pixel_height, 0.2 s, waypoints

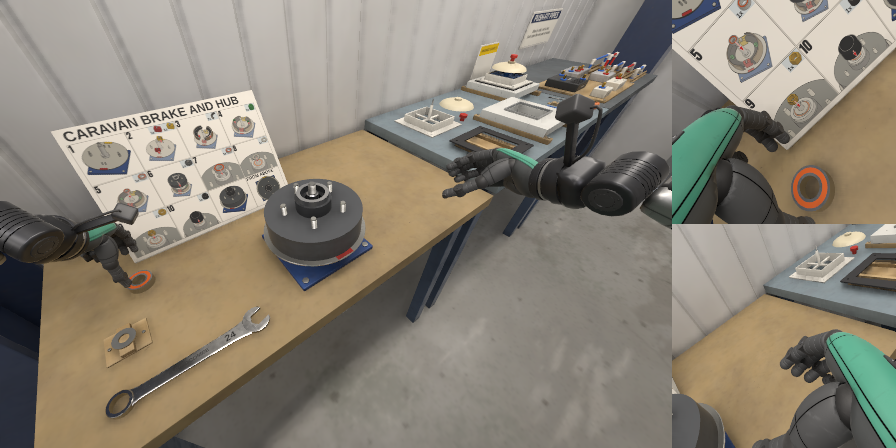R 220 276 411, -75 58 31, 39 1 92, 75, tips 15 2 125, 21 91 125, 4 92 126, -12 92 122, -28 93 108. L -420 418 322, 0 100 1, 45 1 -89, 75, tips 15 -2 124, 24 -92 125, 6 -92 125, -10 -40 66, -21 -39 60. Base. Head 0 36. Camera 485, 0 69 72, 100 0 0

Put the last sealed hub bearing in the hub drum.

R452178208t500500500i500500500m500500500r500500500l500500500 L127263065500500500498t500498500i500502500m500501500r500500500l500501500
